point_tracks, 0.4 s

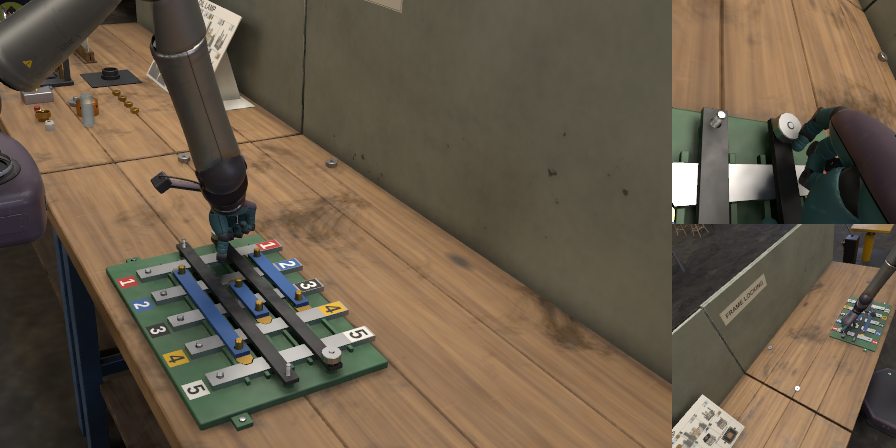R -202 48 1360, -4 89 45, 0 -45 89, 43, tips 16 10 114, 13 92 116, 6 43 74, -10 40 66, -22 39 60. Base. Camera 702, 5 -89 -45
0: (221.8, 189.2, 1.305)
1: (221.2, 258.2, 1.332)
2: (225.8, 241.4, 1.388)
3: (0.016, 0.010, 0.114)
4: (0.013, 0.092, 0.116)
5: (0.006, 0.043, 0.074)
6: (-0.010, 0.040, 0.066)
7: (-0.022, 0.039, 0.060)
base: (0.000, 0.000, 0.000)

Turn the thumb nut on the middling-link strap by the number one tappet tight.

0: (206.3, 185.0, 1.321)
1: (206.1, 252.2, 1.351)
2: (210.3, 237.9, 1.399)
4: (0.016, 0.075, 0.114)
5: (0.006, 0.044, 0.073)
6: (-0.010, 0.040, 0.065)
7: (-0.021, 0.039, 0.060)
base: (0.001, -0.001, -0.002)
